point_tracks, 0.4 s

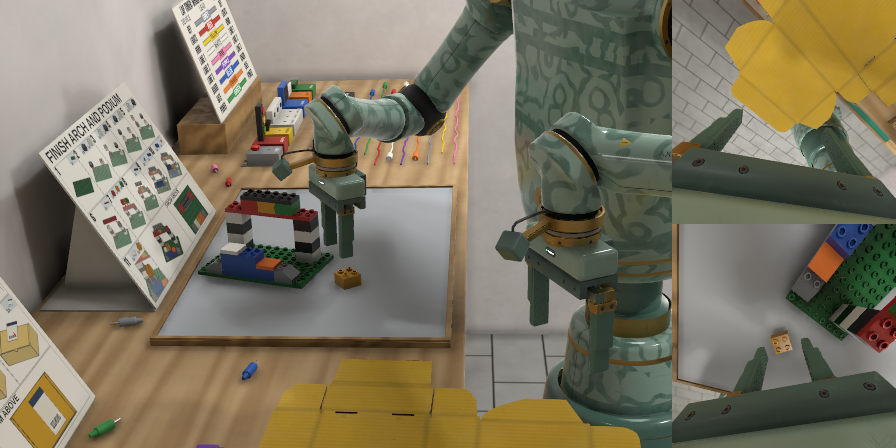R 3 31 1674, 3 93 37, -43 -32 85, 48. L 256 124 1171, 5 93 37, -35 -33 88, 110. Base. Camera 736, -6 -93 -37
0: (334.8, 170.6, 1.630)
1: (346.4, 250.0, 1.646)
2: (328.0, 235.5, 1.703)
10: (569.6, 235.1, 1.127)
11: (536.0, 311.6, 1.228)
12: (600.3, 361.4, 1.115)
base: (0.000, 0.000, 0.000)

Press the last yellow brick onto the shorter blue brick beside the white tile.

0: (342.6, 181.5, 1.634)
1: (356.0, 260.3, 1.650)
2: (334.9, 246.3, 1.705)
10: (569.5, 235.3, 1.127)
11: (536.0, 311.8, 1.228)
12: (600.2, 361.6, 1.115)
